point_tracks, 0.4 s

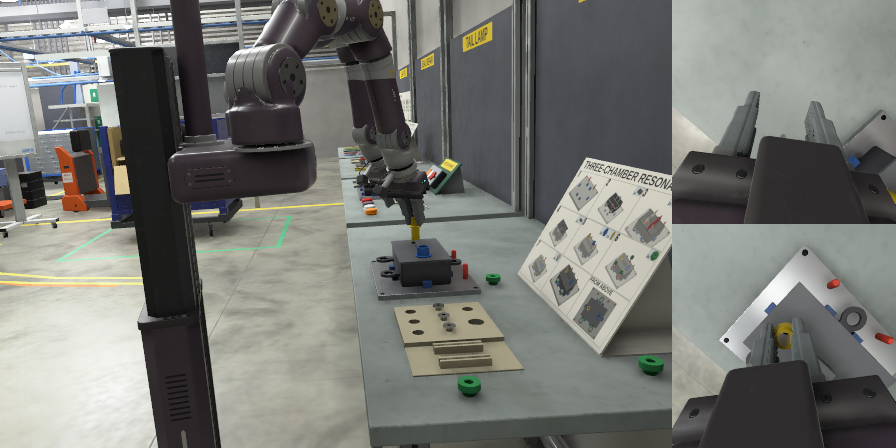R 194 -13 1331, 29 82 50, 81 7 -58, 18. L 172 -60 1547, 40 81 42, 59 13 -80, 50. Base. Camera 410, -7 -98 -21
0: (403.1, 175.4, 1.272)
1: (407.2, 217.2, 1.343)
2: (421.3, 218.2, 1.320)
10: (380.4, 165.7, 1.496)
11: (404.1, 203.2, 1.519)
12: (387.5, 200.8, 1.575)
base: (0.000, 0.000, 0.000)

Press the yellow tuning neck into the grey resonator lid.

0: (402.5, 180.3, 1.273)
1: (409.9, 222.0, 1.339)
2: (417.3, 222.6, 1.327)
10: (380.3, 165.6, 1.495)
11: (404.0, 203.2, 1.518)
12: (387.4, 200.7, 1.574)
